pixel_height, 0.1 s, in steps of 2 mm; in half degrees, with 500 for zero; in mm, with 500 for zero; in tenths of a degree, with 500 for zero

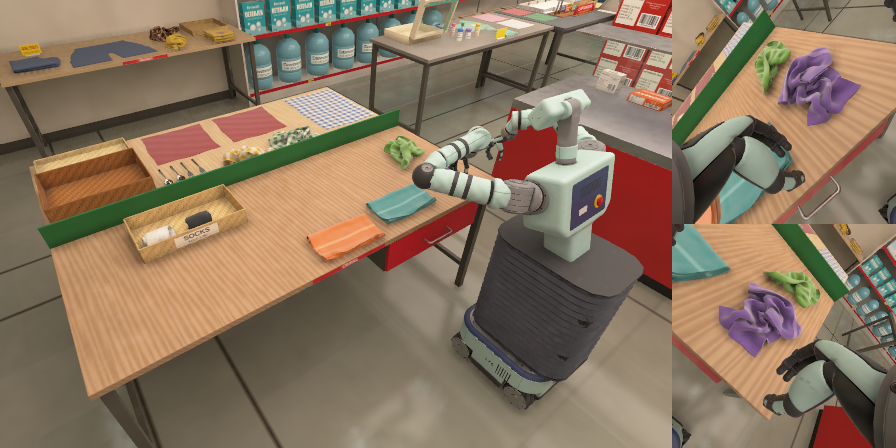R 701 914 1551, 14 97 -20, -56 25 79, 30, tips 13 18 104, 18 61 105, 3 61 105. L 517 914 1420, 14 97 -20, 56 -24 -79, 30, tips 13 -18 104, 18 -61 105, 4 -61 105. Base. Camera 1814, 0 64 77, 100 0 0

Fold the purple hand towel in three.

R493157450500500500501t500500500m500500500 L459174450500500500501t500500500 B500468500
